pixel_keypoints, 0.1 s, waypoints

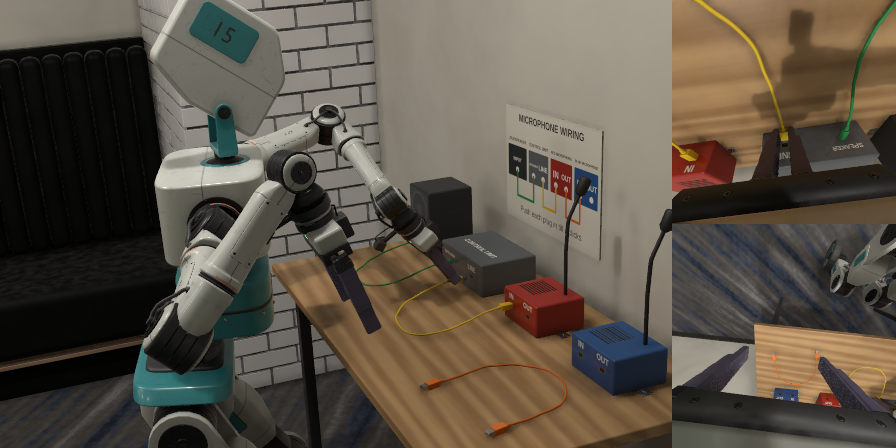R 36 135 1383, 40 84 37, -27 -28 92, 128. L 284 128 2070, 61 68 41, -31 -27 91, 15. Base. Camera 1609, -7 -95 -31

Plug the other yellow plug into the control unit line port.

R492531500535648500508598500 L591526500617573497621577503 B500500499
